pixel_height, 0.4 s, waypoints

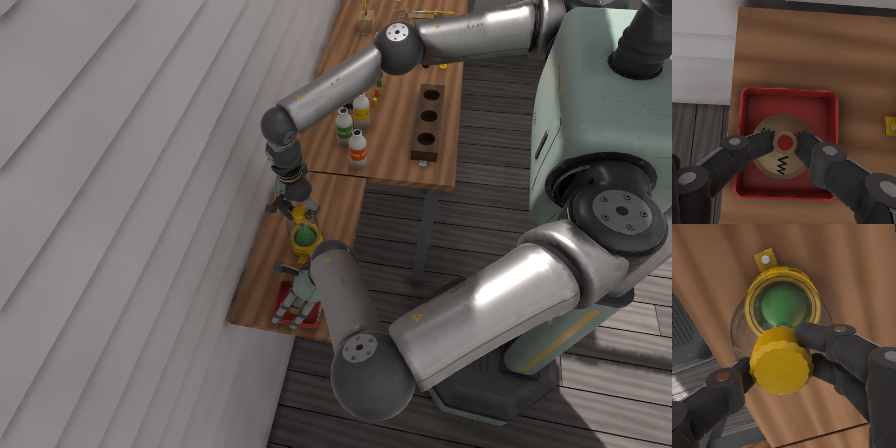R -166 886 614, 0 100 0, -87 0 48, 30, tips 0 -25 144, 23 16 146, 0 22 146, -23 81 144. L -178 926 406, -54 83 13, 22 0 97, 10, tips 0 15 144, 23 -84 143, 0 -13 146, -23 -79 145. Base. Camera 1044, -7 84 54, 100 8 0

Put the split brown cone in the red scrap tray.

R299210159500533500486t500524490i500482493m500479492r500497501 L293291119500500500490t500494498i500496498m500509497r500499500 B500500500
